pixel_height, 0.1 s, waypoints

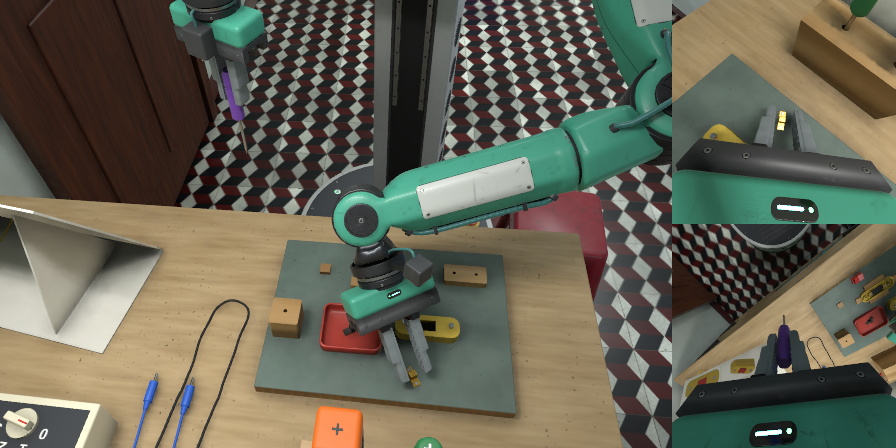R -157 437 605, 0 100 1, 83 0 -55, 16. L 69 654 306, 29 73 -62, -91 1 -41, 22. Camera 700, -3 77 64, 100 4 0

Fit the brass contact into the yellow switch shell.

R233091263500500500484 L411366045500501500478
